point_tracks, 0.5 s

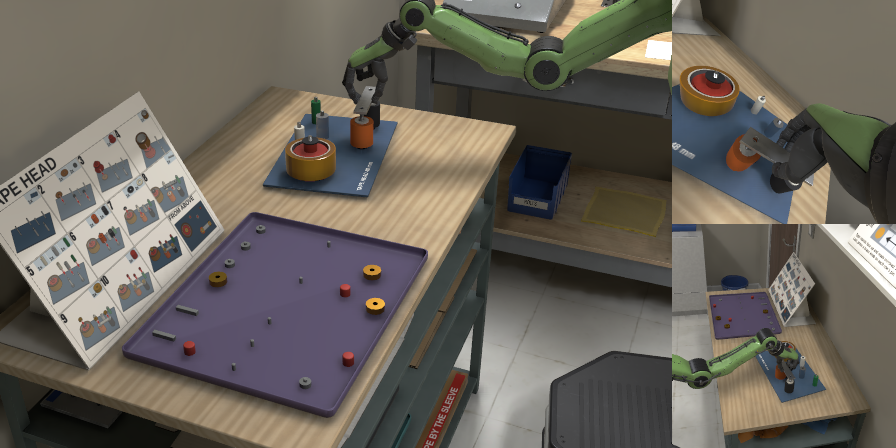R 65 -276 1940, 2 83 55, -97 -11 20, 23, tips 15 28 124, 24 66 125, 6 66 125, -10 43 56. Base. Camera 918, -2 -84 -54
0: (365.1, 43.8, 1.874)
1: (374.7, 96.8, 1.936)
2: (355.5, 95.2, 1.945)
3: (0.015, 0.028, 0.124)
4: (0.024, 0.066, 0.125)
5: (0.006, 0.066, 0.125)
6: (-0.010, 0.043, 0.056)
base: (0.000, 0.000, 0.000)

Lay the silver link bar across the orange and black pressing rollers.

0: (365.0, 49.6, 1.881)
1: (371.5, 101.8, 1.945)
2: (359.0, 100.9, 1.950)
3: (0.017, 0.049, 0.117)
4: (0.022, 0.054, 0.122)
5: (0.006, 0.056, 0.122)
